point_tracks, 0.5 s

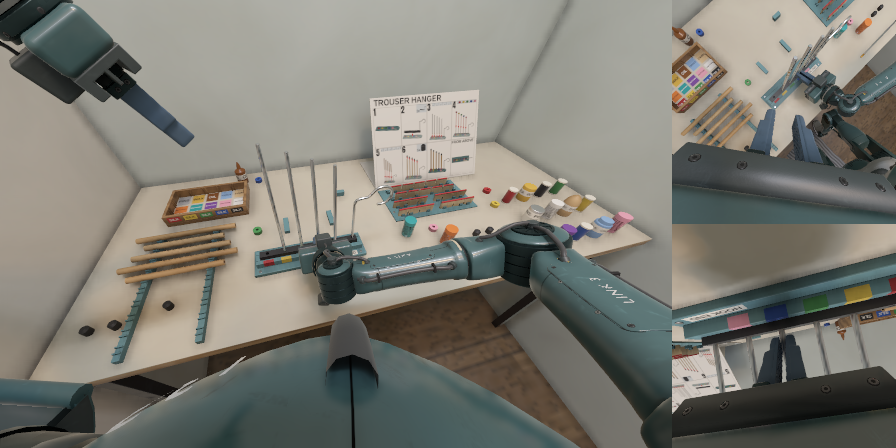R -43 44 576, -21 -25 94, -97 17 -17, 7. L -206 -120 287, 29 40 87, 74 49 -47, 24. Base. Head 3 46. Camera 1287, 0 -70 -72
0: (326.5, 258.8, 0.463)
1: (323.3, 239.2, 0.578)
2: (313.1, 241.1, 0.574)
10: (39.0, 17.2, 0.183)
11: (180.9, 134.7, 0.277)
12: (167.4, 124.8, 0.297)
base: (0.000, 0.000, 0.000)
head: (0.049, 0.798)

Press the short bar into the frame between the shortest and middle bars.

0: (326.5, 259.2, 0.462)
1: (326.9, 238.3, 0.579)
2: (309.4, 241.7, 0.571)
10: (38.9, 17.2, 0.183)
11: (180.9, 134.7, 0.276)
12: (167.4, 124.8, 0.297)
head: (0.052, 0.796)
